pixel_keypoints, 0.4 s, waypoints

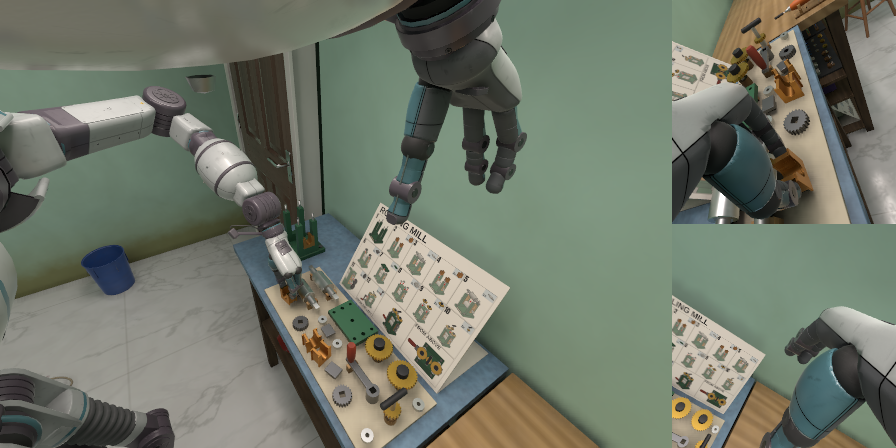R 124 -38 339, 1 83 55, 83 -32 45, 119, tips 21 -14 152, 30 130 154, 6 130 155. L -142 194 896, 2 83 56, -69 -39 61, 15, tips 21 -33 153, 23 -81 155, 9 -54 83. Camera 721, -1 -83 -56

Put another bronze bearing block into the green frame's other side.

R633271498 L443529480445576476450580488t503472492i505528490m500499496
